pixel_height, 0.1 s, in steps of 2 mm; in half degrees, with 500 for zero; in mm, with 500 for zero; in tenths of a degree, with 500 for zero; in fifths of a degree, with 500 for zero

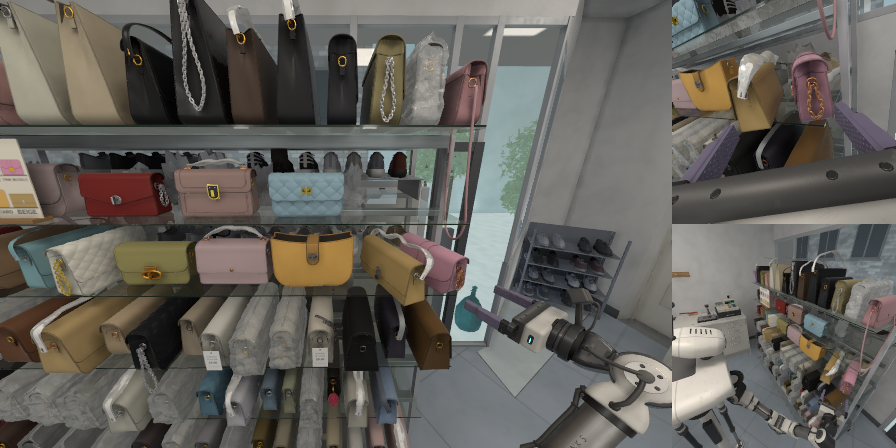R 347 317 444, -48 -1 87, 87 0 48, 110. Base. Head 0 17. Camera 1499, 0 29 96, 100 0 0

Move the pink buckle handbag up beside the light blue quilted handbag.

R478288589504512502500 B500500500
